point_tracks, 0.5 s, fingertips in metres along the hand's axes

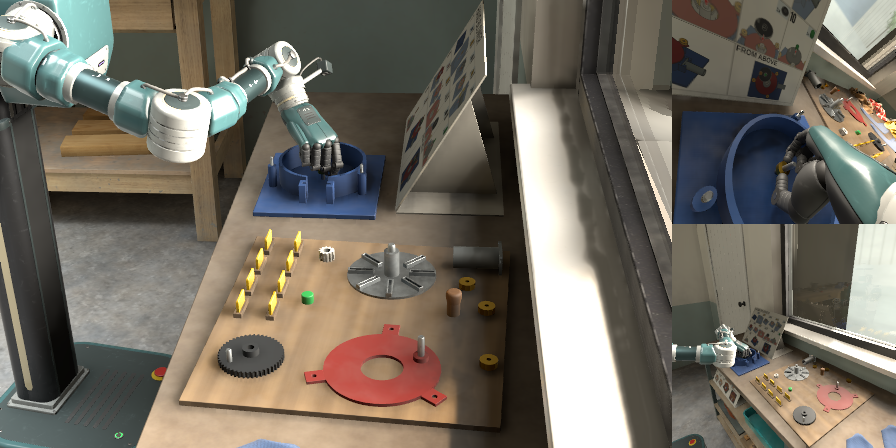R -27 -92 2038, 4 88 47, 63 34 -70, 6, tips 17 32 106, 18 61 108, 6 45 65, -10 42 58, -22 41 52. Base. Camera 906, -3 -88 -47
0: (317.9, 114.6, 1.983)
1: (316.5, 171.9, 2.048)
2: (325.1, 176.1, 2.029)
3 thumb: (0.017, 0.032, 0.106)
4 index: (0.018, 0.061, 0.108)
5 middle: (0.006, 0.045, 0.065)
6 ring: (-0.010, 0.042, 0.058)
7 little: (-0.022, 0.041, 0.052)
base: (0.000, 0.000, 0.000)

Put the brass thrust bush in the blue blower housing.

0: (318.4, 121.5, 1.989)
1: (316.9, 178.3, 2.054)
2: (325.6, 182.7, 2.036)
3 thumb: (0.017, 0.031, 0.106)
4 index: (0.018, 0.062, 0.108)
7 little: (-0.021, 0.040, 0.053)
